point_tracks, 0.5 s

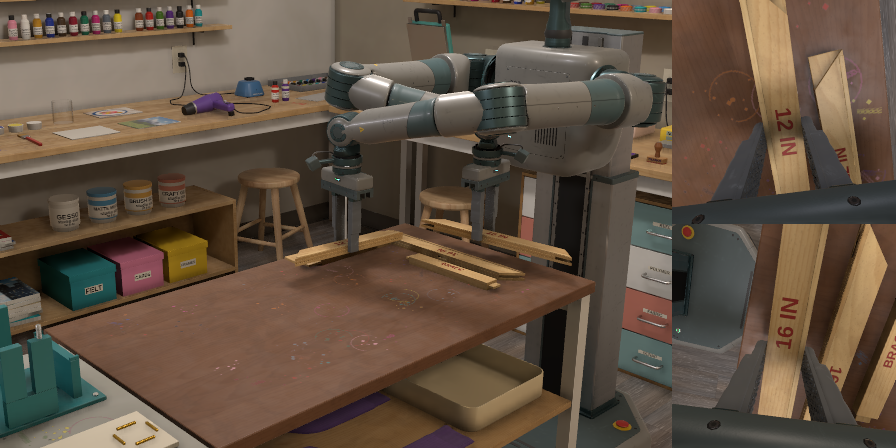R 341 20 2087, 0 95 30, -68 22 -70, 40. L 23 44 2013, -1 95 30, -61 -24 76, 40. Base. Camera 1510, 0 -95 -30
0: (484.8, 181.6, 2.050)
1: (489.3, 228.7, 2.108)
2: (474.8, 234.6, 2.066)
10: (345.7, 190.8, 1.977)
11: (337.0, 239.1, 2.036)
12: (353.5, 246.0, 1.991)
base: (0.000, 0.000, 0.000)

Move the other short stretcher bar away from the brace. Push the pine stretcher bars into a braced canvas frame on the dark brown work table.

0: (484.5, 180.2, 2.049)
1: (487.9, 227.8, 2.103)
2: (475.9, 232.7, 2.068)
10: (345.9, 189.2, 1.977)
11: (338.7, 238.1, 2.031)
12: (352.3, 243.8, 1.994)
